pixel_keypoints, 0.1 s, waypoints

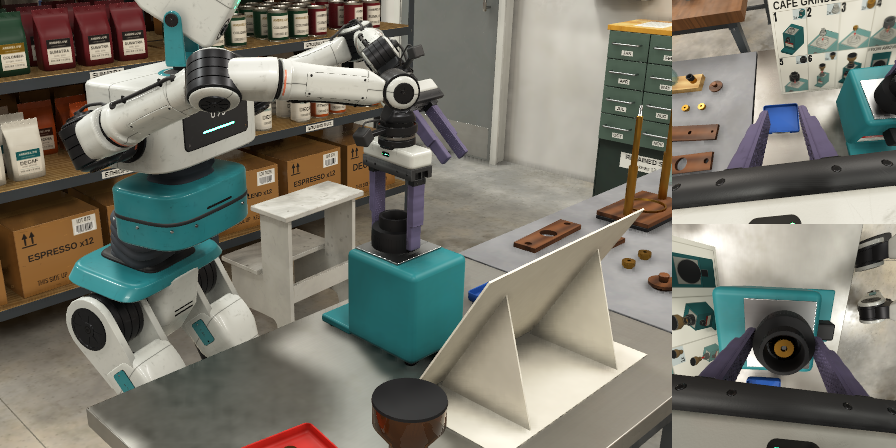R 105 18 1424, 1 93 36, -59 -28 75, 84. L 230 -140 1594, 53 81 -25, -70 26 -66, 44. Base. Camera 729, -1 -93 -36

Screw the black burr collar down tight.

R559416499580527497538501501 L580324500604398500624388500 B500500500
